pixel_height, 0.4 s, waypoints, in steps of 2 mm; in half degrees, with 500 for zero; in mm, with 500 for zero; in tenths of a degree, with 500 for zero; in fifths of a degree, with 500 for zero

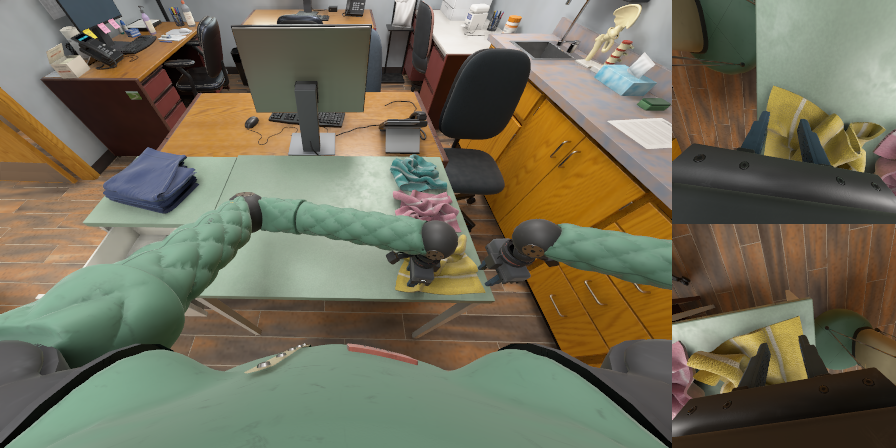R 449 639 264, 0 100 0, 3 0 -100, 41. L 222 642 262, 0 100 0, 16 0 99, 40. Base. Head 0 54. Camera 1510, 0 82 58, 100 1 0

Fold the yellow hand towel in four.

R477282408500495500500 L402281408499511500500 B500500500
